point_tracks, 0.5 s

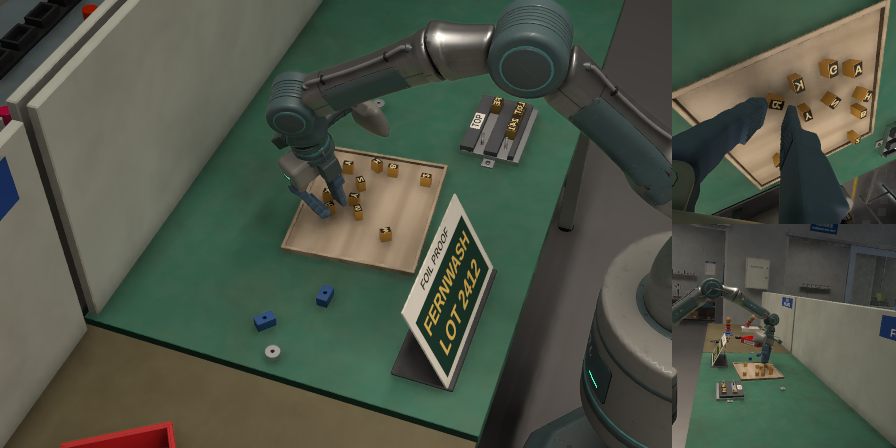R 0 -43 1726, 26 56 78, 76 -62 19, 21. Base. Camera 1225, -3 -71 -70
0: (315.5, 154.8, 1.632)
1: (325.7, 205.4, 1.722)
2: (344.1, 190.6, 1.729)
base: (0.000, 0.000, 0.000)

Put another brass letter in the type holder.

0: (316.2, 162.2, 1.643)
1: (326.3, 212.1, 1.733)
2: (344.6, 197.3, 1.741)
